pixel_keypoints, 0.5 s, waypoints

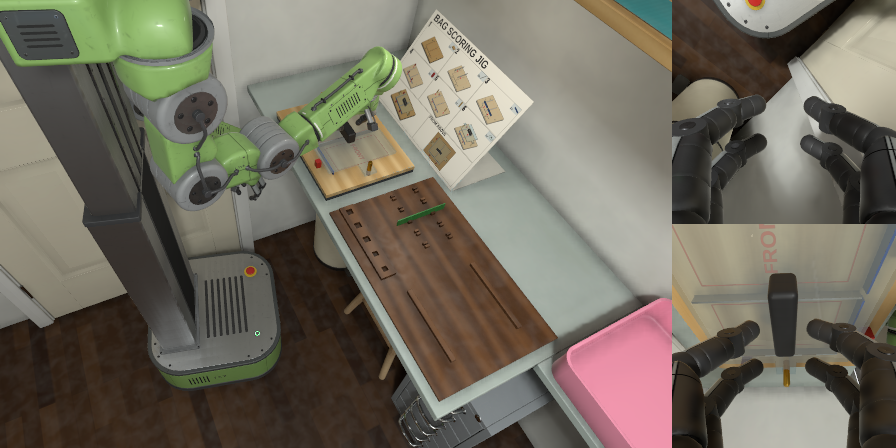R 31 -285 1230, -25 20 95, -90 31 -31, 37, tips 18 -27 146, 18 26 147, -18 26 147, -18 -27 147. L -299 -113 1549, -13 47 88, -92 -39 7, 29, tips 18 23 147, 18 -22 147, -18 -22 147, -18 23 147. Base. Camera 1817, 8 -58 -81

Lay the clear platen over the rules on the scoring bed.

R534326445537352451512354457t500500500i500501500m500501500r500500500 L410419500t500500500i500500500m500500500r500500500 B500500500
